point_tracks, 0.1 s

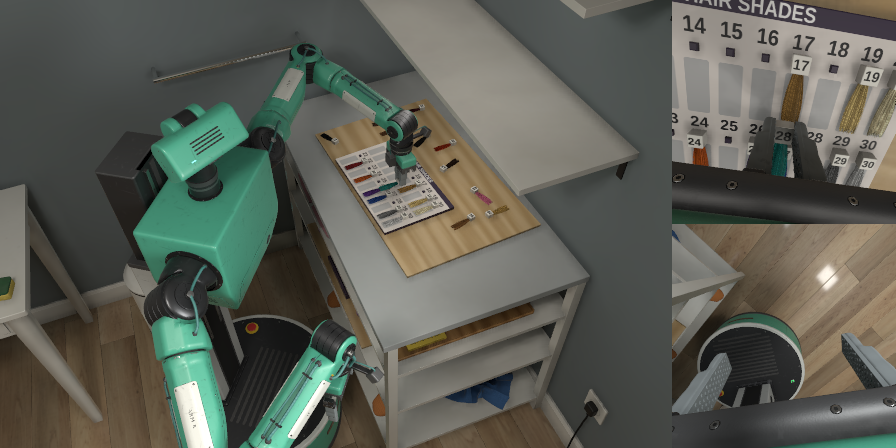R 11 380 1401, 8 68 72, -29 71 -64, 110. L 199 -138 1911, 6 68 73, 37 67 -65, 17. Base. Camera 1389, -7 -68 -73
0: (335.9, 363.8, 1.314)
1: (347.8, 366.7, 1.442)
2: (331.4, 417.8, 1.359)
10: (400.2, 148.3, 1.823)
11: (402.4, 181.9, 1.899)
12: (397.0, 174.4, 1.923)
base: (0.000, 0.000, 0.000)

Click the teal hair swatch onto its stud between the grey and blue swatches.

0: (335.9, 363.9, 1.314)
1: (347.8, 366.8, 1.442)
2: (331.4, 417.9, 1.359)
10: (394.2, 160.9, 1.798)
11: (395.2, 192.7, 1.879)
12: (392.3, 188.5, 1.892)
